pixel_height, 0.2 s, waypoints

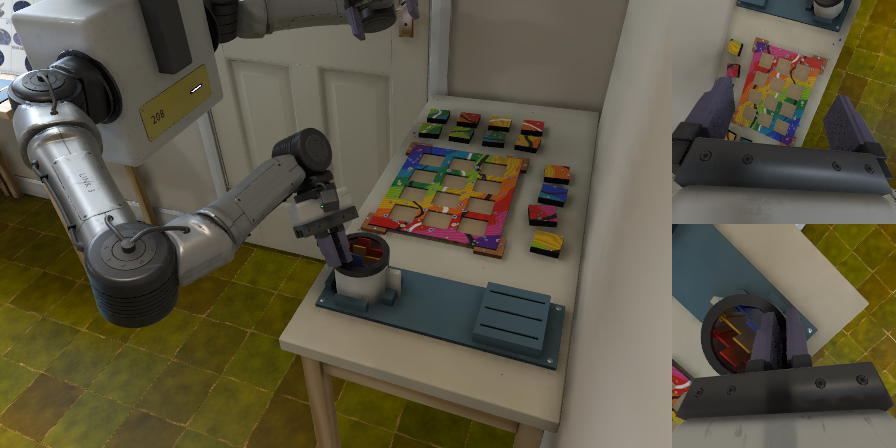R -43 594 661, 27 81 -53, -87 -2 -49, 9. L 61 332 989, 16 74 -66, -91 36 18, 94. Base. Camera 697, -5 62 78, 100 8 0

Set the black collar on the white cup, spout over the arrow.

R337256103500500500510 L384020365
